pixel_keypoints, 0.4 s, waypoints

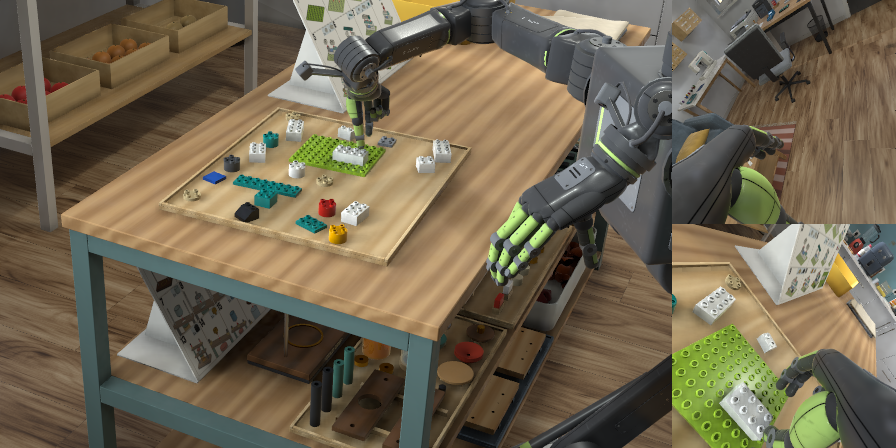R 52 -173 2057, 8 88 47, 14 -48 87, 42, tips 15 18 124, 23 75 125, 6 75 125, -10 41 65, -22 40 58. L 241 44 1215, -4 87 49, 98 -6 19, 96, tips 15 12 123, 21 -106 124, 4 -106 125, -13 -107 122, -28 -104 102. Base. Camera 912, 4 -87 -49

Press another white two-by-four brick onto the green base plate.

R544276502553368506543351503t500500500i500500500m500500500r500499501l501499502 L721417500 B500500500
